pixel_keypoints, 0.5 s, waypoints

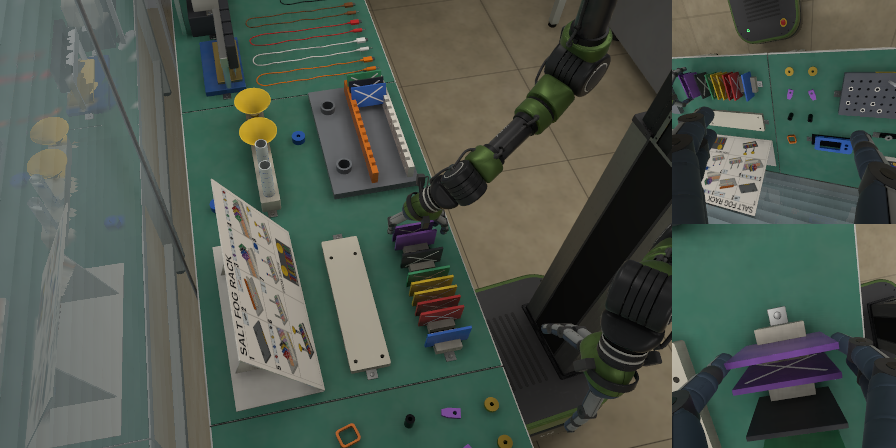R 193 10 1492, -3 41 91, 99 -8 7, 102, tips 0 -58 145, 12 52 148, -12 69 147. L 356 236 960, -18 36 92, 5 93 -35, 126, tips 0 75 145, 12 -74 147, -12 -74 147. Base. Camera 1299, 0 -56 -83

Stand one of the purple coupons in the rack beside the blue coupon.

R588450467557486469602482469t500516501i500476499m500500500 B500500500
